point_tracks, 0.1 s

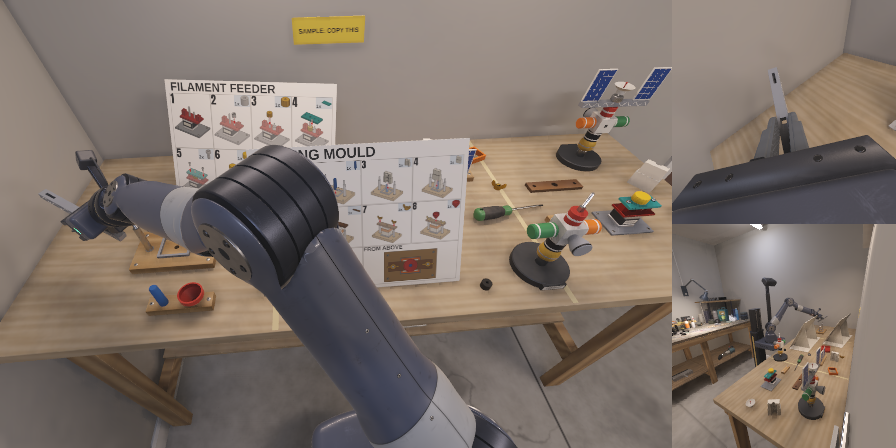R -486 -19 634, -81 7 58, 39 -68 62, 15. Base. Head -5 47. Camera 1510, 0 -68 -73
0: (108.6, 206.9, 0.564)
1: (75.2, 219.1, 0.623)
2: (91.1, 207.0, 0.645)
base: (0.000, 0.000, 0.000)
head: (-0.087, 0.820)

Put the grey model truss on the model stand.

0: (126.4, 186.3, 0.569)
1: (97.3, 190.3, 0.636)
2: (106.8, 184.4, 0.648)
head: (-0.086, 0.820)
